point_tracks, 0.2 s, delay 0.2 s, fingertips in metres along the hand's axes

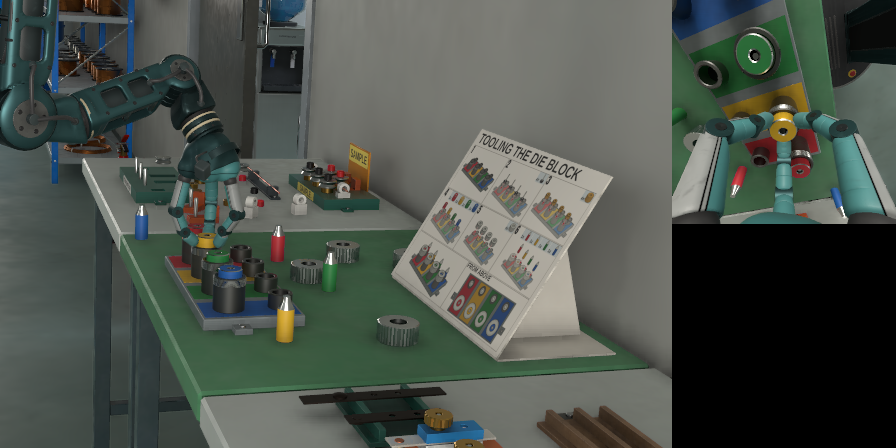R -200 18 1674, -7 97 23, -86 -17 47, 27, tips 0 -23 152, 18 10 152, -19 11 151. Base. Camera 1296, 6 -97 -23
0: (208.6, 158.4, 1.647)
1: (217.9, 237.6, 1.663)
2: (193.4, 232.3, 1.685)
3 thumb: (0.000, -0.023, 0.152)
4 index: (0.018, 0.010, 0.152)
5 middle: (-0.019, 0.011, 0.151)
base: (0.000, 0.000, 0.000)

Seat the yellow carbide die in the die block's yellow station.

0: (208.6, 158.3, 1.647)
1: (219.1, 237.8, 1.662)
2: (192.3, 232.0, 1.686)
3 thumb: (0.000, -0.025, 0.152)
4 index: (0.020, 0.012, 0.152)
5 middle: (-0.021, 0.012, 0.151)
